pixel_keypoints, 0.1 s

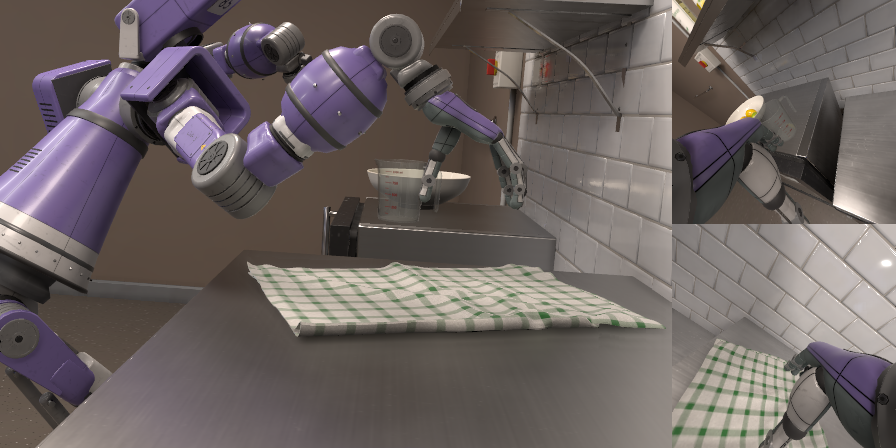R 178 -37 1029, -4 99 12, 99 5 -11, 96, tips 15 -12 123, 21 104 125, 4 106 126, -13 107 122. L -32 -183 1682, -6 99 15, -75 5 -66, 96, tips 15 12 123, 21 -106 124, 4 -106 125, -13 -107 122. Camera 1144, 6 -99 -15

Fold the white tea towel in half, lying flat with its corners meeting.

R614305540566432539650439542t500499500i500501500m500500500r500500500 L487290500464373500504374500
